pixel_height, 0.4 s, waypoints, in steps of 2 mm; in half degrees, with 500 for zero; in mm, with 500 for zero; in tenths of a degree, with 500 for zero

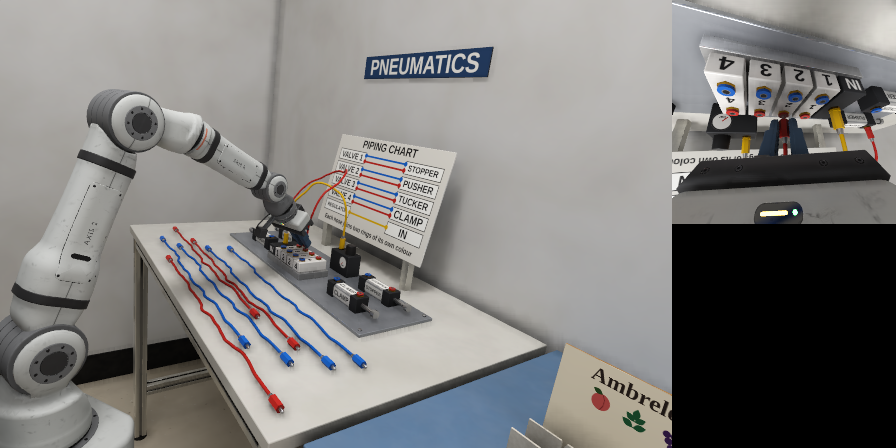R -51 339 1148, 41 73 54, -80 0 60, 13. Base. Camera 1240, 3 24 97, 99 -11 0

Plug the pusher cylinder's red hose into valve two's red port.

R302248440499500501487 B500500500
